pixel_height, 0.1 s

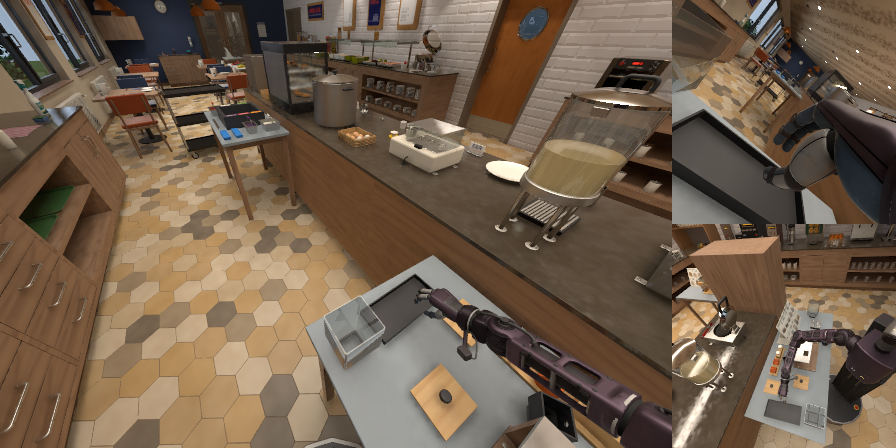R 251 604 339, -27 88 38, -50 -47 73, 26, tips 13 19 105, 20 57 106, 5 58 106, -9 34 56, -18 32 50. Base. Head 10 41. Camera 721, 0 65 76, 100 0 0

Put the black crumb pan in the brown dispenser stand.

R420309079500500500494t500504500i500497500m500496500r500500500l501500500 B500500500
